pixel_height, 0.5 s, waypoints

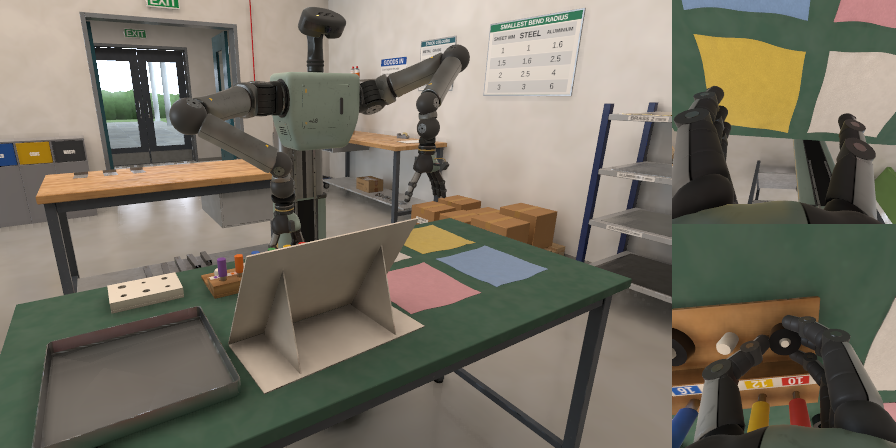R -159 502 1266, 3 100 4, 86 -5 51, 33, tips 0 -25 144, 23 7 147, 0 26 146, -23 12 147. L 312 342 1433, 0 100 0, -86 0 -51, 126, tips 0 76 145, 23 -74 147, 0 -74 147, -23 -74 147. Base. Camera 537, 0 30 95, 100 0 0

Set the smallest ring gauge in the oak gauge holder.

R287256030500500500502t500499500i500501500m500501500r500501500 L423194195 B500500500
